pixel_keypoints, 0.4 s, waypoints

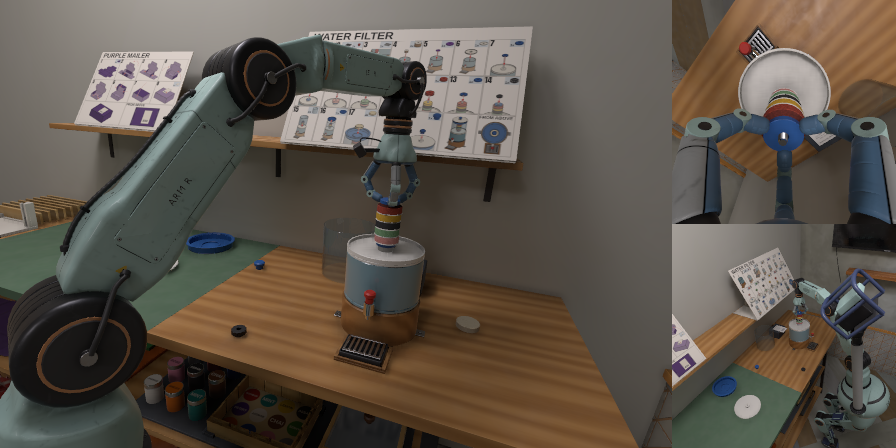R 119 -45 788, -6 96 27, 4 -27 96, 37, tips 0 -26 133, 23 14 132, -23 14 132. Base. Camera 484, 5 -96 -29

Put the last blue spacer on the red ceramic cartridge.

R558387500554472505551465497t500498500i501501500m499501500 B500500500
